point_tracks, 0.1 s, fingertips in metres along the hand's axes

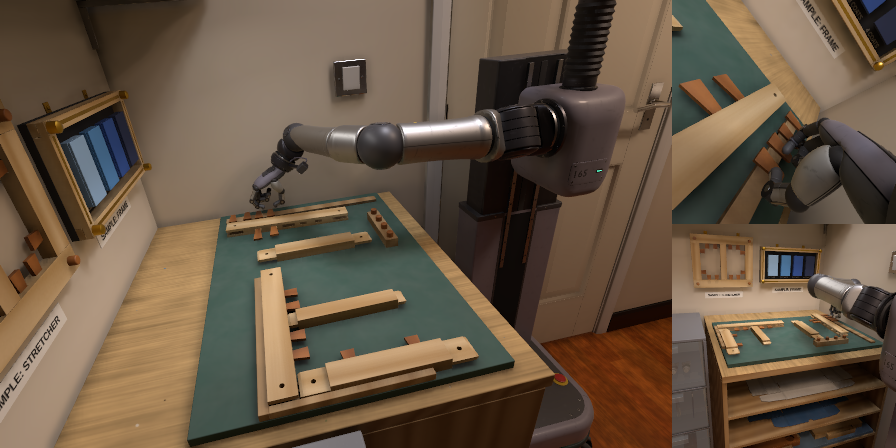R -177 -42 989, 8 88 47, -98 16 -15, 11, tips 14 23 91, 14 57 92, 5 36 62, -8 34 55. Base. Camera 449, -8 -88 -46
0: (261.1, 164.3, 0.933)
1: (274.6, 206.3, 0.991)
2: (262.8, 208.2, 0.987)
3 thumb: (0.014, 0.023, 0.091)
4 index: (0.014, 0.057, 0.092)
5 middle: (0.005, 0.036, 0.062)
6 ring: (-0.008, 0.034, 0.055)
base: (0.000, 0.000, 0.000)

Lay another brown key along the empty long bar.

0: (261.3, 165.0, 0.934)
1: (274.8, 206.8, 0.993)
2: (263.1, 208.7, 0.988)
